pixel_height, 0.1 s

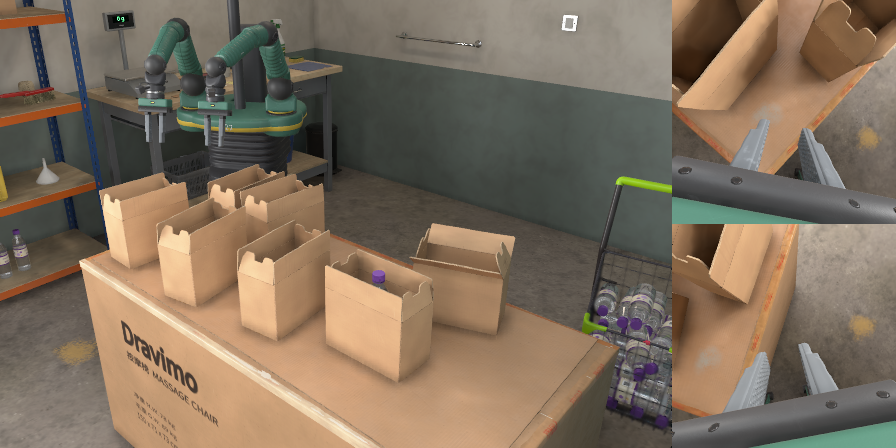R -658 671 2185, -6 97 -25, -98 0 21, 38. L -436 671 2137, -6 97 -25, -98 0 21, 38. Base. Camera 978, 0 42 91, 100 1 0

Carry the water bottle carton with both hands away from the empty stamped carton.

R154138307 L213142307500500500500 B512437555
